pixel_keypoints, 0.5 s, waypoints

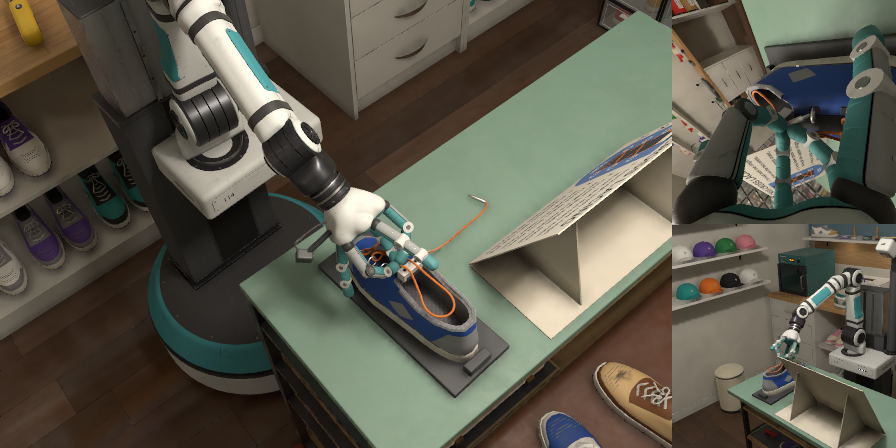R 99 67 1142, 66 71 25, 48 -65 59, 2, tips 0 -8 133, 101 -33 138, 7 9 134, -6 5 133, -101 -33 138. Base. Camera 1114, -8 -58 -81

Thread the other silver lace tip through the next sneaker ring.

R513486500554573515559562512t500503498i500500500m497496497r502499499l501500500 B500500500
